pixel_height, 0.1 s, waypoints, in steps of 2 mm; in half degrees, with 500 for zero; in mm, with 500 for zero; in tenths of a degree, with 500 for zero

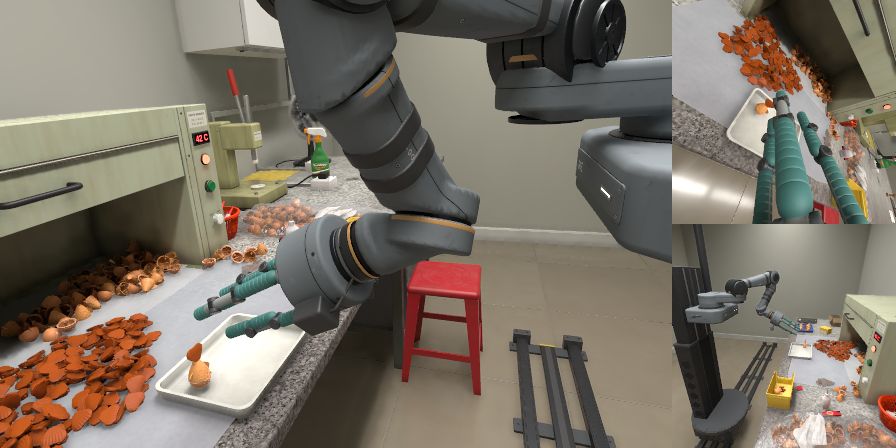R -162 264 464, -82 47 33, -44 -89 17, 43. Base. Camera 1163, -2 32 95, 100 7 0

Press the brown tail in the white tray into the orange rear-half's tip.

done
